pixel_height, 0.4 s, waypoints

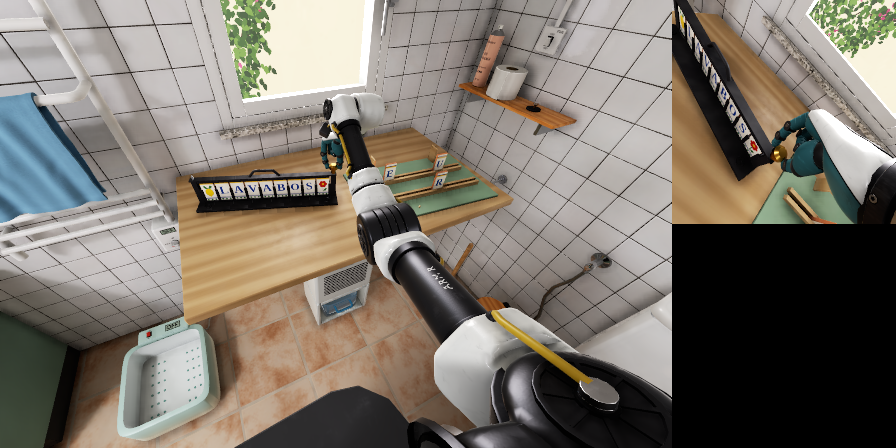R 1 444 682, 0 100 0, -59 0 81, 1, tips 0 35 124, 29 57 125, 7 45 69, -10 41 62, -22 41 56. Base. Camera 570, 1 72 70, 100 -2 0

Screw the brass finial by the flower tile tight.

R332164127500500500499t512505499i493493497m500500500r500500500l500500500 B500500500
